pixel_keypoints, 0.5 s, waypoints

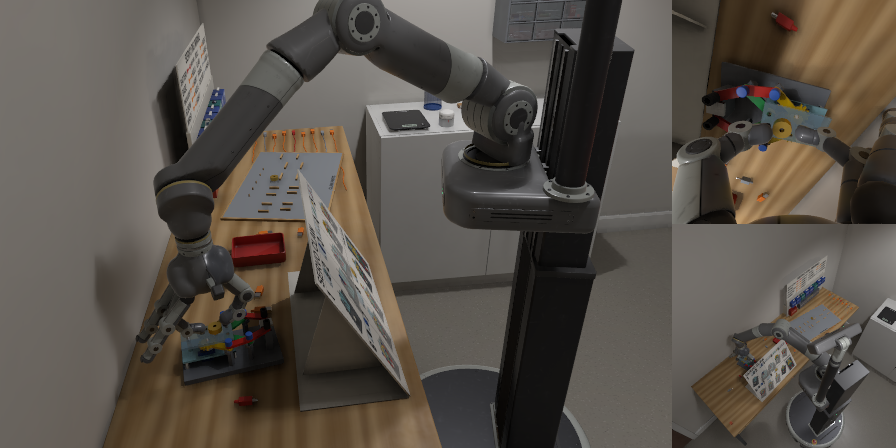R -228 191 1037, 6 86 51, -88 28 -37, 27, tips 0 -26 158, 30 124 157, 0 24 160, -30 121 160. Base. Camera 1611, -4 -87 -50

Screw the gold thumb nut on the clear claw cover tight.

R368574498379642506377662492t500505500i500501499m500495500r500503497 B500500500
